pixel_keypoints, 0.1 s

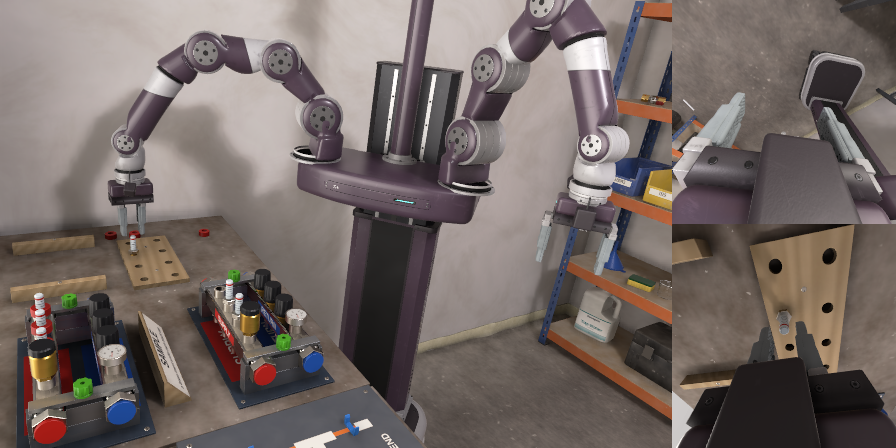R -503 12 1265, -10 93 36, 85 -10 51, 30. L 442 69 972, -10 93 36, -93 -22 29, 94. Base. Camera 600, 10 -93 -36

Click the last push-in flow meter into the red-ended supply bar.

R295445504286515504308511504 L747464500699542500762563500 B500500500
